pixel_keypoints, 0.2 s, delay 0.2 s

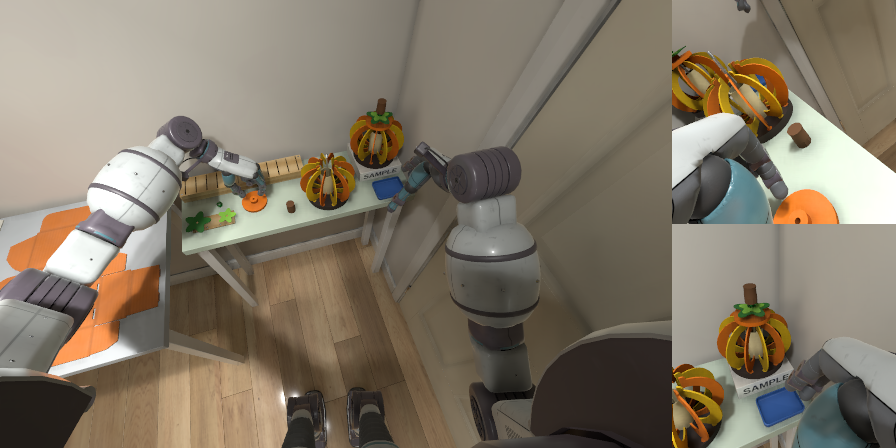R 164 -94 692, -47 37 80, 41 -72 57, 119, tips 21 -14 152, 30 130 154, 6 130 155. L -269 -101 880, 2 51 86, -99 12 -5, 20, tips 22 -30 153, 23 -86 155, 9 -55 93. Base. Camera 758, 0 -51 -86

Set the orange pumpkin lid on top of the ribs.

R601403499 L404413502410453503420451502t500499500i500500500m500500500 B500500500
